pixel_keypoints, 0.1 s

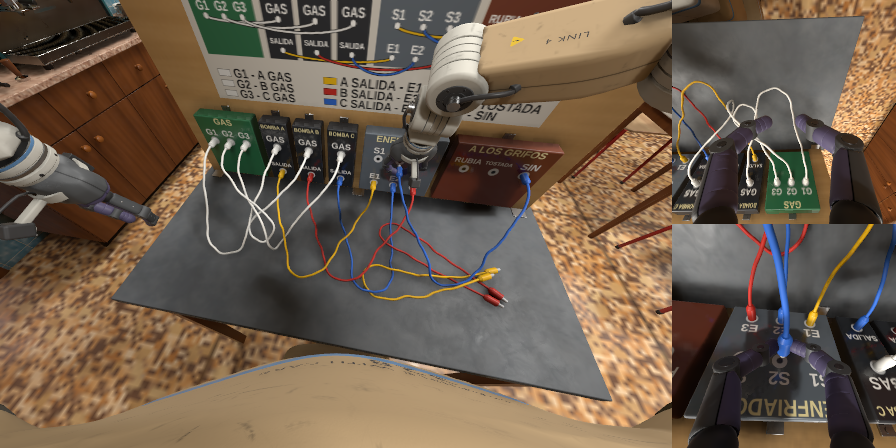R 166 -137 581, 5 16 99, -99 -9 6, 10, tips 0 -13 145, 0 13 146. L -362 -9 409, 4 40 91, -99 -14 10, 27, tips 0 22 146, 0 -22 146. Base. Head 0 54. Camera 568, 0 -58 -81

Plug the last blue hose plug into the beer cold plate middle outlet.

R576386512566419510559419509t500525486i500463476 L227434499290488500315493498t500500500i500500500 B500500500 E500500
